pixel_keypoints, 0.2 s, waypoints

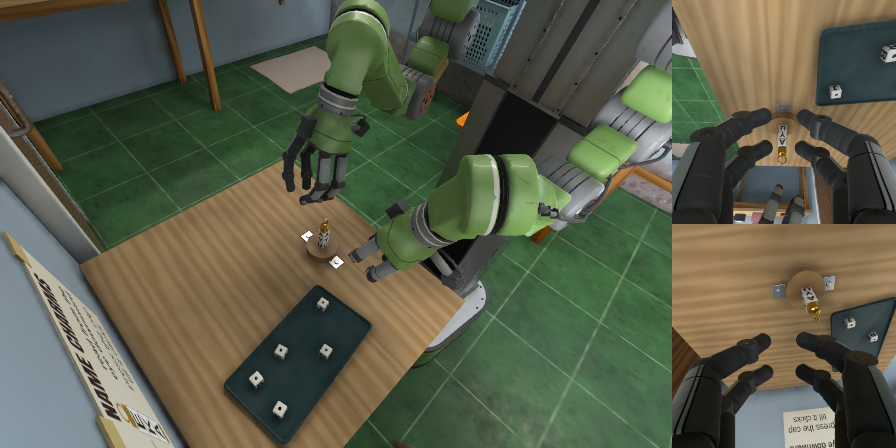R -53 -60 598, -33 78 53, 62 60 -50, 24, tips 18 -20 147, 18 20 147, -18 20 146, -18 -20 146. L 62 51 556, -37 32 87, -71 50 -49, 24, tips 18 20 146, 18 -20 147, -18 -19 146, -18 20 147. Base. Camera 571, 9 -63 -77

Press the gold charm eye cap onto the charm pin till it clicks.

R477330545448412537462432539i500501500m500500500r500500500 L578513500t500500500i500500500m500500500r500500500
